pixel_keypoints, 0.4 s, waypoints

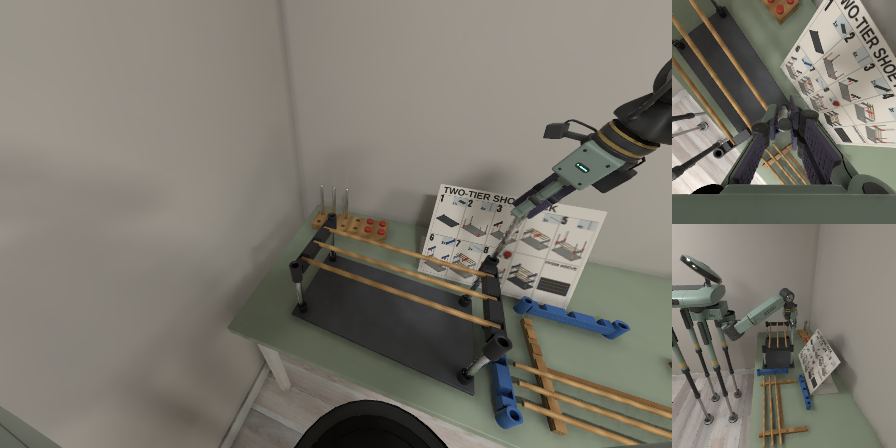R 379 -33 448, -18 54 82, 85 -34 41, 15. Base. Camera 624, 0 -77 -64

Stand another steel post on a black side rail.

R741429549677492546682487531 B500500500
